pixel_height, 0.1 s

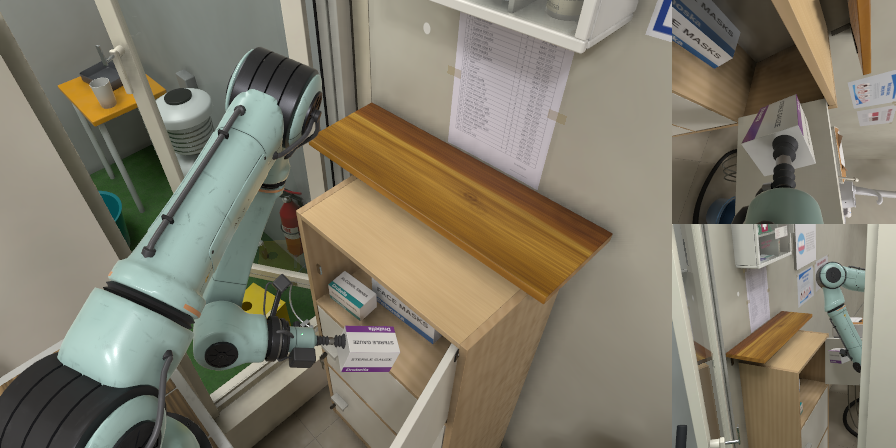R -46 739 456, 92 37 14, 39 -91 -11, 0. Camera 996, -6 71 70, 100 8 0

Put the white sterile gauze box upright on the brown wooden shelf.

R335315313501511497500
